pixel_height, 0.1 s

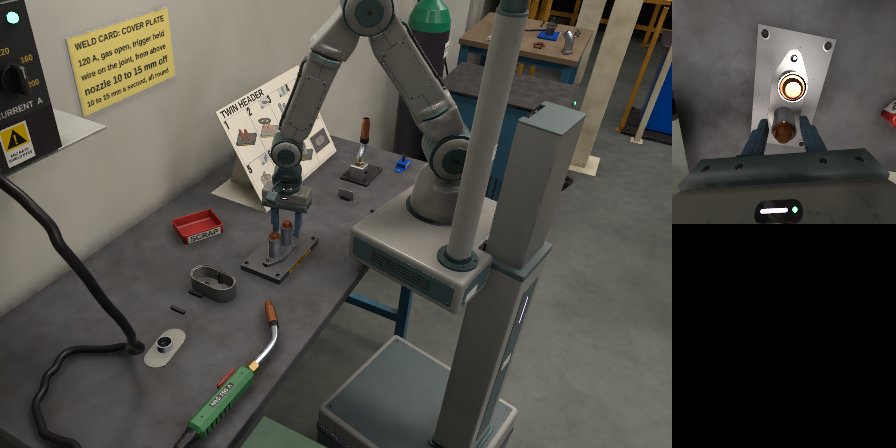R -82 829 1131, -1 100 -1, -97 0 22, 44. Base. Camera 892, 3 58 81, 100 -5 0

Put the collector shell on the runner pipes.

R286227067500500500500 B500500500
